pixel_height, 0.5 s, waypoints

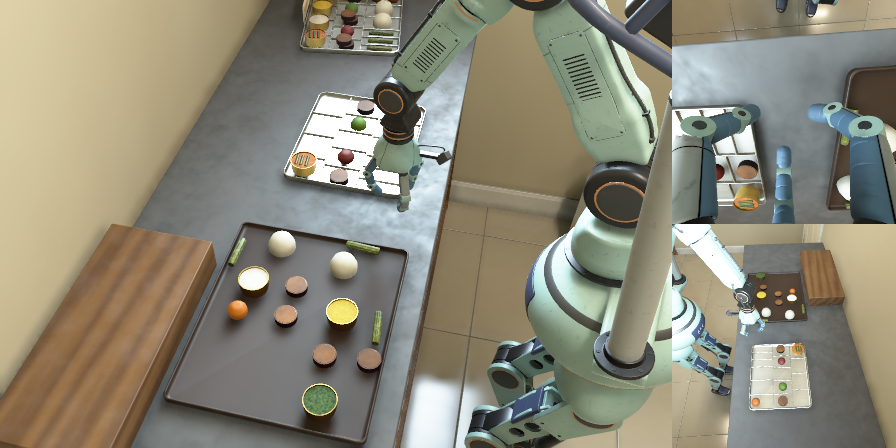R 112 990 1014, 3 100 0, -74 2 -67, 57, tips 0 -37 146, 32 18 146, -32 18 147. Base. Camera 1067, -1 73 68, 100 1 0

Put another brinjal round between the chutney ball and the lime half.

R382265077498496498501t500499500i501500500m500500500 B500500500
